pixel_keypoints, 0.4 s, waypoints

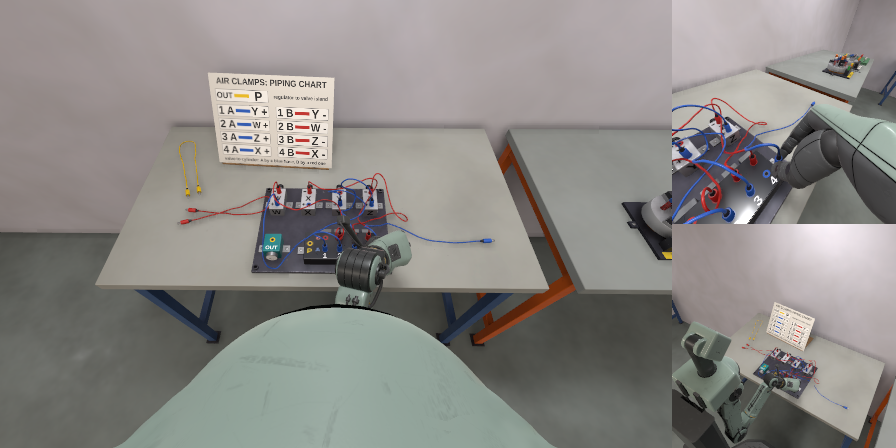R 107 58 793, -20 11 97, 94 -25 22, 0, tips 22 42 149, 22 70 151, 8 54 75, -14 52 67. Base. Head 0 56. Camera 811, 0 -56 -83

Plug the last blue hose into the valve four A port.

R551526529534530527538528524t501510497i501490497m500500501r500500500 B500500500
